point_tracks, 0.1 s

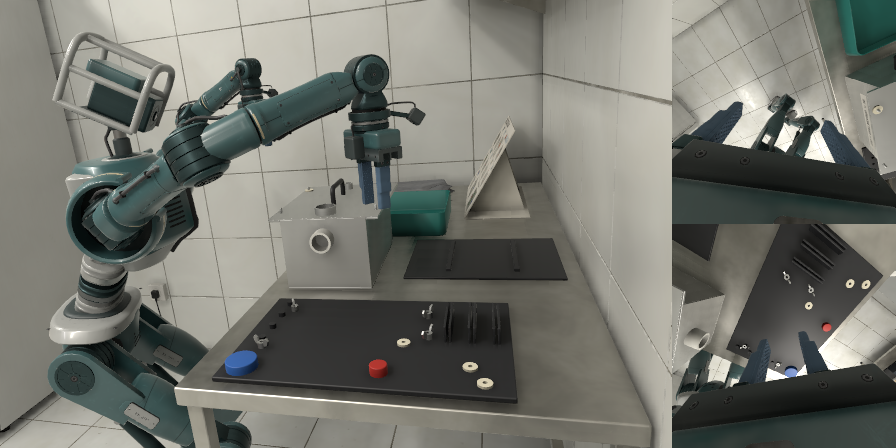R 69 -43 895, 10 96 28, 48 20 -86, 41. L -233 -248 1547, 10 96 27, 59 16 -79, 110. Base. Camera 464, -10 -96 -27
0: (369.4, 128.7, 0.862)
1: (365.7, 195.5, 0.921)
2: (384.6, 201.0, 0.869)
10: (251.7, 99.5, 1.515)
11: (268.1, 141.0, 1.496)
12: (247.7, 139.7, 1.598)
base: (0.000, 0.000, 0.000)

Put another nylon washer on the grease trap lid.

0: (381.8, 151.5, 0.824)
1: (379.2, 219.3, 0.885)
2: (396.8, 227.1, 0.830)
10: (251.7, 99.5, 1.514)
11: (268.2, 141.1, 1.495)
12: (247.7, 139.7, 1.598)
